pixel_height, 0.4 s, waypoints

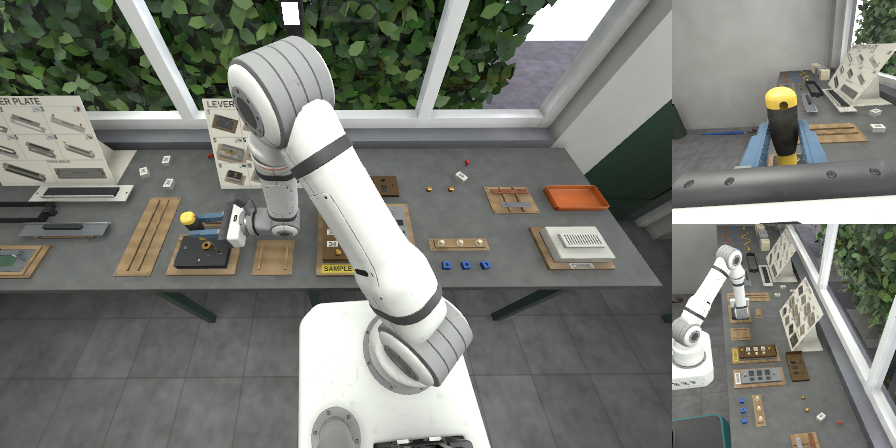R -347 550 347, -100 8 -3, -3 -2 100, 33. Base. Camera 743, 0 84 54, 100 0 0

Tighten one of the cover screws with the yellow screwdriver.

R197226189498533499467 B500500500
